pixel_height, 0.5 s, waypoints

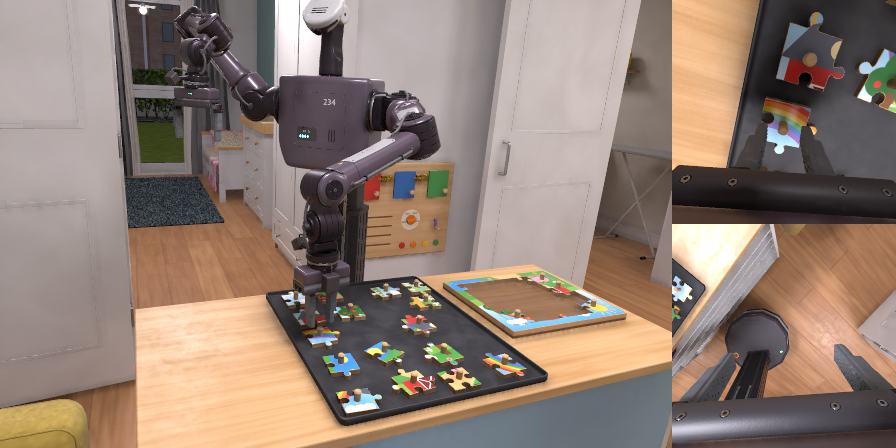R -360 163 1337, 0 100 0, -93 0 36, 110. L -10 492 962, 0 100 0, 84 -1 55, 36. Base. Camera 547, 1 28 96, 100 -5 0

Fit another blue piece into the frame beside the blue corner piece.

R197134384 L320318054 B500500499
